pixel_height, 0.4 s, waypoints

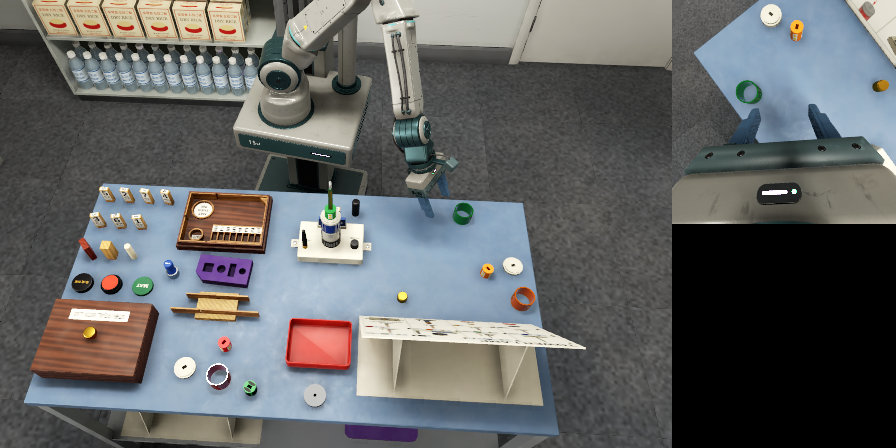R 255 1110 771, 37 89 -26, -57 0 -82, 69. Base. Camera 1234, 0 84 54, 100 0 0

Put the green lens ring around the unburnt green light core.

R465204061490476481500 B500500500
